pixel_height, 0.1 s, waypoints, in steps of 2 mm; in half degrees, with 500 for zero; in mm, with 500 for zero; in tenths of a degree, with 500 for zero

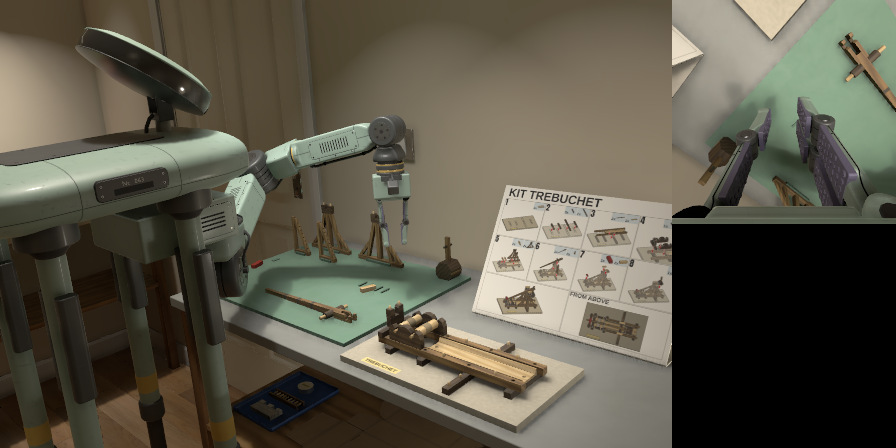R 98 465 1465, 0 100 -9, -100 0 2, 28. Base. Camera 1454, -2 28 96, 100 8 0

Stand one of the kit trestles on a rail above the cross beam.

R389225498499479500500
